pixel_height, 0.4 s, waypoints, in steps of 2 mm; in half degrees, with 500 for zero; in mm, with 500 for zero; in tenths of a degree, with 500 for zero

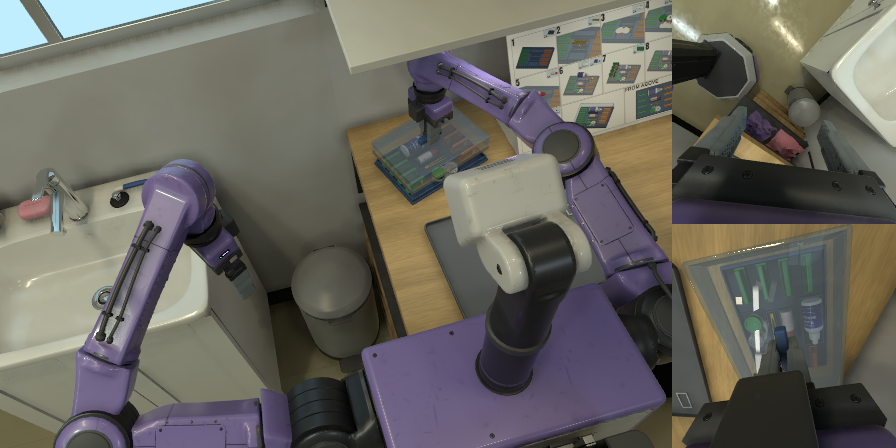R 84 932 868, 0 100 0, -53 0 85, 13. L -284 746 440, 0 100 0, -69 0 72, 93. Base. Camera 1827, -12 82 56, 99 14 0

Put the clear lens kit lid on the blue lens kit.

R429139440500500500487 L226270541 B500500500
